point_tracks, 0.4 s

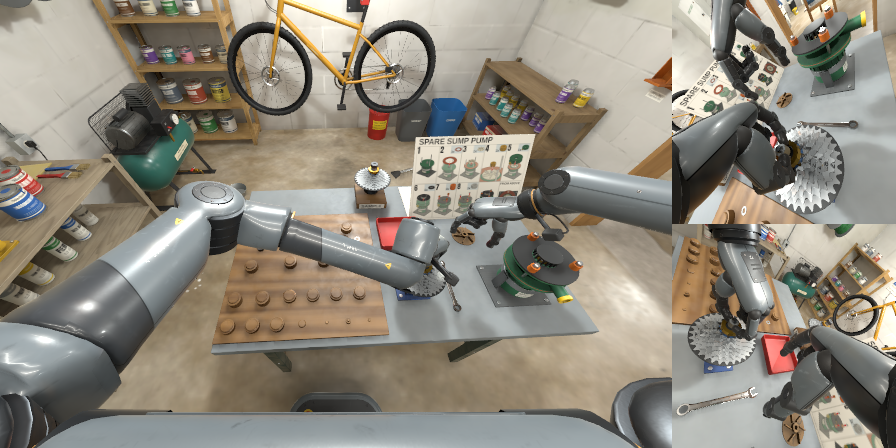R 357 27 625, 1 64 77, -80 -46 39, 50, tips 16 1 124, 28 91 125, 6 44 75, -13 40 66. L 236 105 632, 0 64 77, -73 53 -44, 5, tips 17 -30 107, 25 -58 109, 6 -44 68, -13 -42 61. Base. Head 0 50. Camera 707, 0 -64 -77
0: (494.9, 200.8, 0.533)
1: (485.6, 240.0, 0.612)
2: (458.3, 227.2, 0.639)
3: (0.016, 0.001, 0.124)
4: (0.028, 0.091, 0.125)
5: (0.006, 0.044, 0.075)
6: (-0.013, 0.040, 0.066)
10: (440.0, 235.7, 0.539)
11: (421.9, 265.5, 0.627)
12: (427.2, 259.9, 0.638)
13: (0.017, -0.030, 0.107)
14: (0.025, -0.058, 0.109)
15: (0.006, -0.044, 0.068)
16: (-0.013, -0.042, 0.061)
base: (0.000, 0.000, 0.000)
head: (-0.001, 0.880)

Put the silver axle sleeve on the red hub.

0: (494.9, 200.7, 0.533)
1: (485.6, 240.0, 0.612)
2: (458.3, 227.2, 0.639)
3: (0.017, 0.002, 0.124)
10: (440.1, 235.7, 0.540)
11: (422.2, 265.3, 0.628)
12: (427.1, 260.2, 0.638)
13: (0.017, -0.031, 0.107)
14: (0.025, -0.057, 0.109)
head: (-0.003, 0.880)
